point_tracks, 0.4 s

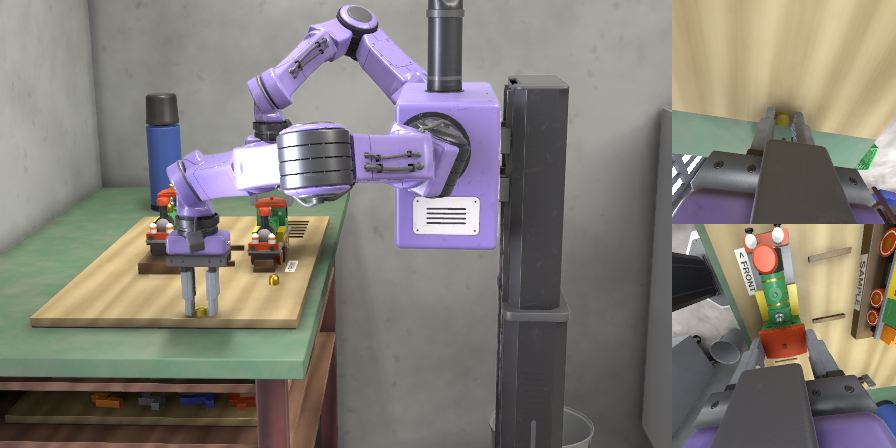R -126 -50 1871, 0 97 25, -100 -2 7, 60. L -217 133 1539, 2 97 24, 100 0 -8, 27. Base. Camera 526, -2 -97 -24
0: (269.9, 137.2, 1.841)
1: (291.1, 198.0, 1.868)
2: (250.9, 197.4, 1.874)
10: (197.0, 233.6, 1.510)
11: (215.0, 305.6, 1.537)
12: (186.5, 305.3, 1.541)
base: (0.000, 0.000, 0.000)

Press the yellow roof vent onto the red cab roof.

0: (269.5, 138.8, 1.842)
1: (288.6, 199.4, 1.869)
2: (253.5, 199.1, 1.874)
10: (195.9, 233.9, 1.511)
11: (205.8, 305.8, 1.538)
12: (193.5, 305.7, 1.540)
